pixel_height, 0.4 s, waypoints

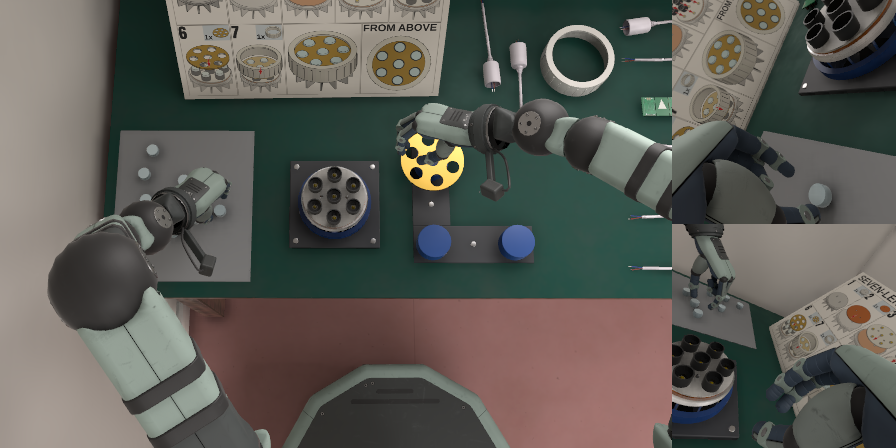R 118 975 333, -33 93 -16, -81 -19 55, 17, tips 12 25 104, 20 55 105, 5 55 105, -9 34 55. L -179 1061 277, 0 100 -1, -50 -1 -87, 17, tips 13 -19 104, 13 -60 105, 6 -37 62, -8 -34 55. Base. Camera 1106, 1 97 23, 100 -1 0

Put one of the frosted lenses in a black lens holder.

R413152131500500500501t500500500i500500500m500500500r500500500 L216204046500500500501t500500500m500500500r500500500 B500500500
